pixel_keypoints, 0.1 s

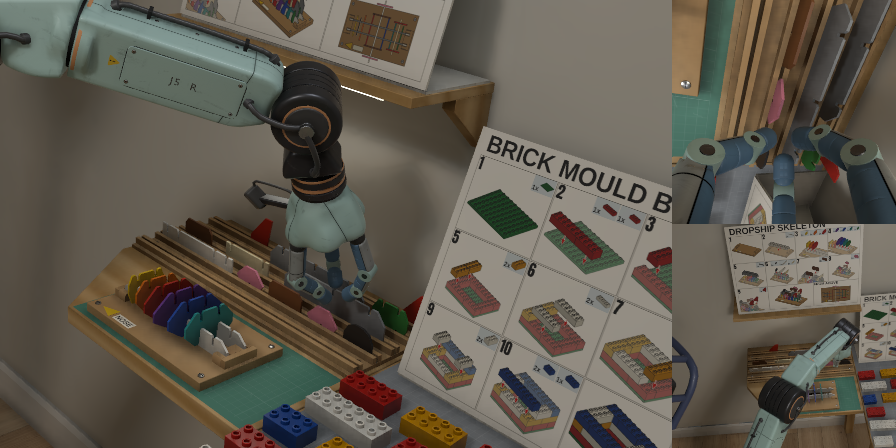R 0 75 1077, 12 77 62, 84 -42 36, 15, tips 0 -16 147, 14 8 147, -14 8 147. Base. Camera 1322, 10 -92 -39

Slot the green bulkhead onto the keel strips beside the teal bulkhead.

R494478503499599507521585502i500501499m500500499 B500500500
